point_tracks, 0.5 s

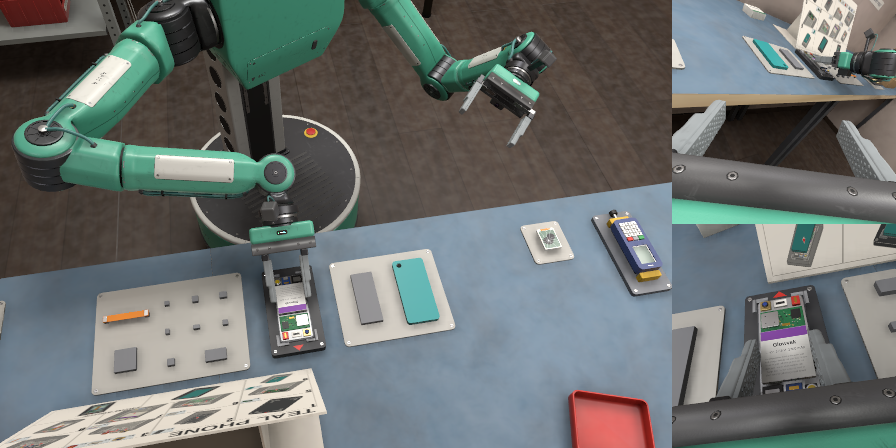R -81 121 1003, 14 99 -2, -98 14 -12, 49. L 313 -204 1168, -53 79 -32, -82 -57 -4, 110. Base. Camera 1755, 2 -57 -82
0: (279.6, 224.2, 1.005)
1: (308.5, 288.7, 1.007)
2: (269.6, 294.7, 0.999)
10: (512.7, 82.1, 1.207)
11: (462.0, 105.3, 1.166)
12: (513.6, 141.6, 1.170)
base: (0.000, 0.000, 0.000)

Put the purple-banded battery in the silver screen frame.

0: (279.8, 225.8, 1.010)
1: (307.0, 290.2, 1.011)
2: (271.6, 295.7, 1.004)
10: (512.7, 82.1, 1.207)
11: (461.9, 105.3, 1.166)
12: (513.6, 141.6, 1.170)
